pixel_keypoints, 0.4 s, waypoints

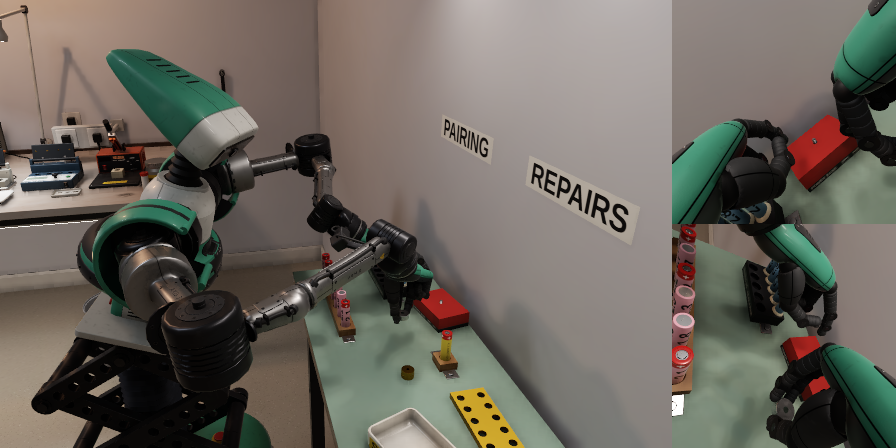R 122 170 974, 2 93 37, 43 -35 84, 14, tips 15 32 124, 24 58 125, 6 64 125, -10 43 56, -22 42 51. L 141 122 1086, 34 90 28, -94 34 2, 0, tips 33 -78 95, 28 -102 124, 5 -40 64, -10 -38 59, -22 -38 54. Base. Camera 1402, -1 -92 -39

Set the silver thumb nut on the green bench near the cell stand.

R554586499550673505553664493t501512496i499496498m500493497r500500500l500500500 L573502500582586477591582481i501492498m500499500r500500500l500500500 B500500500
